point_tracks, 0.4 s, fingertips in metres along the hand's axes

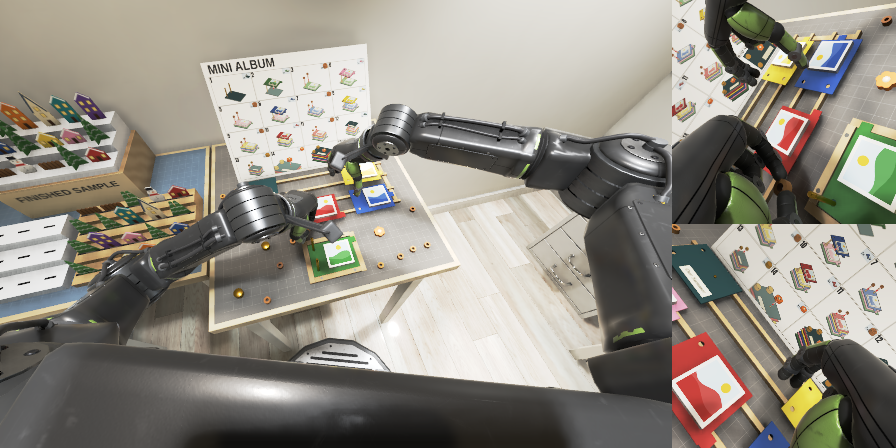R 24 -108 613, 1 56 83, -59 -67 45, 74, tips 15 2 125, 24 91 126, 7 91 125, -10 41 66, -21 39 59. L -64 13 545, 0 55 84, -29 80 -52, 3, tips 18 -34 106, 19 -59 107, 6 -45 63, -10 -43 55, -22 -42 50. Base. Head 5 57. Camera 547, 0 -55 -84
0: (346.0, 139.0, 0.513)
1: (356.5, 191.0, 0.591)
2: (333.3, 168.7, 0.634)
3 thumb: (0.015, 0.002, 0.125)
4 index: (0.024, 0.091, 0.126)
5 middle: (0.007, 0.091, 0.125)
6 ring: (-0.010, 0.041, 0.066)
7 little: (-0.021, 0.039, 0.059)
10: (299.7, 194.1, 0.444)
11: (304.2, 233.4, 0.539)
12: (307.9, 224.8, 0.551)
13 thumb: (0.018, -0.034, 0.106)
14 index: (0.019, -0.059, 0.107)
15 middle: (0.006, -0.045, 0.063)
16 ring: (-0.010, -0.043, 0.055)
17 little: (-0.022, -0.042, 0.050)
base: (0.000, 0.000, 0.000)
head: (0.086, 0.987)

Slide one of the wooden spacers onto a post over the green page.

0: (345.8, 138.9, 0.513)
1: (356.4, 190.9, 0.591)
2: (333.2, 168.7, 0.634)
10: (304.6, 197.9, 0.445)
11: (308.5, 236.1, 0.540)
12: (311.6, 228.7, 0.550)
13 thumb: (0.018, -0.038, 0.103)
14 index: (0.020, -0.053, 0.105)
16 ring: (-0.010, -0.044, 0.055)
